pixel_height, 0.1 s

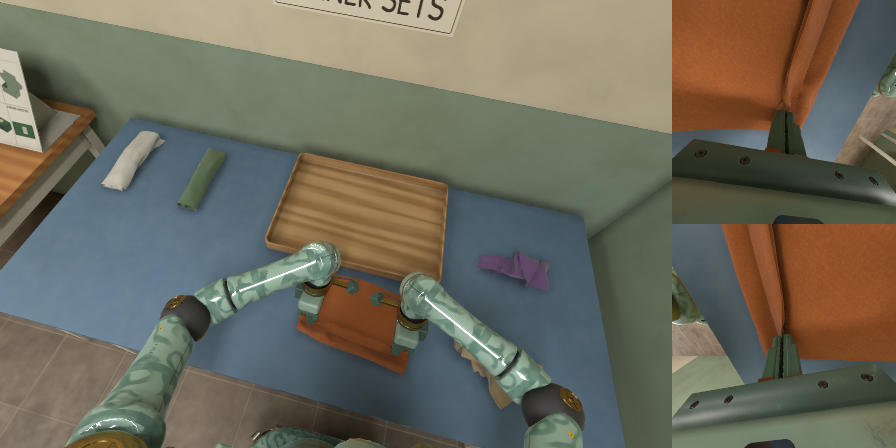R 192 852 178, -9 94 -33, 27 35 90, 2. L -18 853 252, -9 94 -32, -27 -33 -90, 1. Base. Camera 874, 4 85 53, 100 -5 0

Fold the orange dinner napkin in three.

R395348022500500500502 L310316021500500500499
